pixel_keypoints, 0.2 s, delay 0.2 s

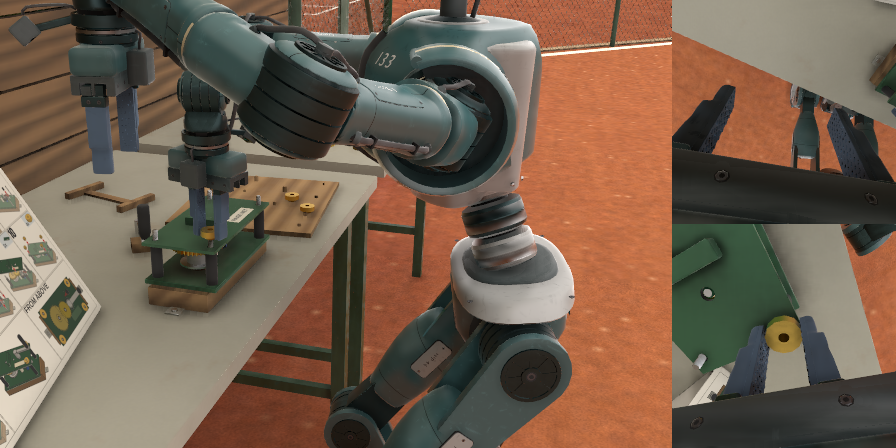R -189 7 1191, -2 93 36, 88 18 -43, 28. L -245 -81 888, -2 94 35, 6 -35 93, 80. Base. Camera 559, 2 -94 -35

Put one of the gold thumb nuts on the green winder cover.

R371395502364507500384514503 B500500500
